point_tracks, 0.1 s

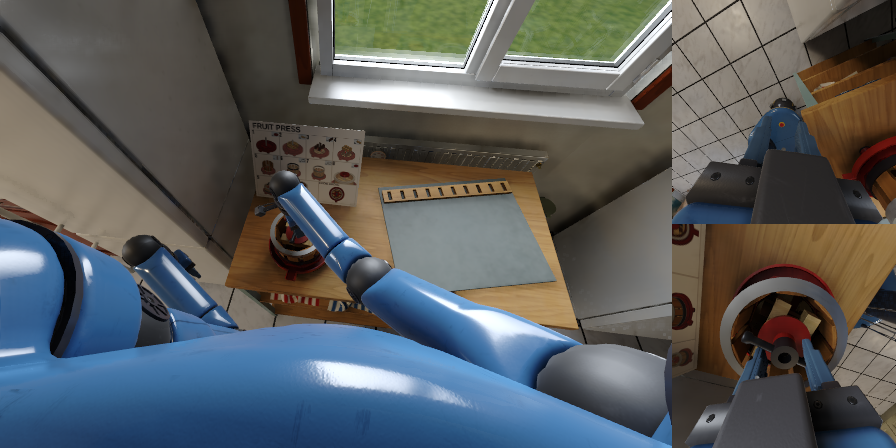R -128 9 853, 1 47 88, 40 80 -44, 51. L -451 170 801, 0 48 88, 67 -65 36, 36. Base. Camera 910, 0 -48 -88
0: (290.3, 206.3, 0.747)
1: (292.5, 217.1, 0.868)
2: (299.8, 234.6, 0.837)
10: (166.7, 264.9, 0.696)
11: (196.5, 271.8, 0.811)
12: (180.7, 284.8, 0.791)
base: (0.000, 0.000, 0.000)

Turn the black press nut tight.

0: (289.8, 205.3, 0.742)
1: (291.0, 215.2, 0.865)
2: (300.3, 235.2, 0.830)
10: (166.6, 264.9, 0.696)
11: (196.4, 271.8, 0.811)
12: (180.7, 284.9, 0.791)
